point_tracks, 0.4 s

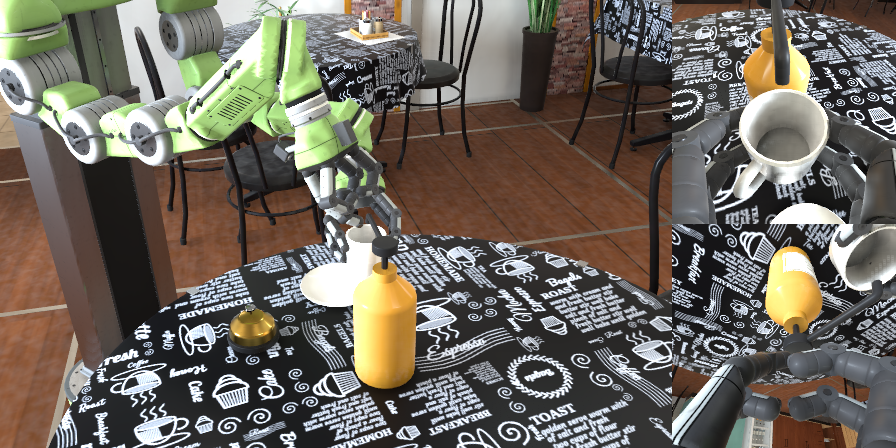R 29 -9 929, 40 89 22, 56 -43 71, 0, tips 0 0 146, 18 12 108, -18 11 108, -18 -11 109. L 49 39 1081, 11 88 -47, -99 8 -7, 55, tips 18 36 146, 18 -36 146, -18 -37 146, -18 36 146. Camera 1491, -4 -87 -50
0: (320.8, 138.9, 0.902)
1: (351.5, 219.9, 0.922)
2: (359.2, 213.9, 0.936)
3: (0.000, 0.000, 0.146)
4: (0.018, 0.012, 0.108)
5: (-0.018, 0.011, 0.108)
6: (-0.018, -0.011, 0.109)
10: (356.2, 184.7, 1.137)
11: (342.3, 248.8, 1.078)
12: (387.7, 244.9, 1.084)
13: (0.018, 0.036, 0.146)
14: (0.018, -0.036, 0.146)
15: (-0.018, -0.037, 0.146)
16: (-0.018, 0.036, 0.146)

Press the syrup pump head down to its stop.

0: (341.9, 143.8, 0.903)
1: (378.9, 222.5, 0.916)
2: (386.1, 216.2, 0.930)
4: (0.018, 0.012, 0.109)
10: (356.8, 183.4, 1.127)
11: (347.0, 247.6, 1.069)
12: (384.0, 244.5, 1.073)
13: (0.018, 0.018, 0.142)
14: (0.018, -0.010, 0.140)
15: (-0.018, -0.011, 0.140)
16: (-0.018, 0.010, 0.140)
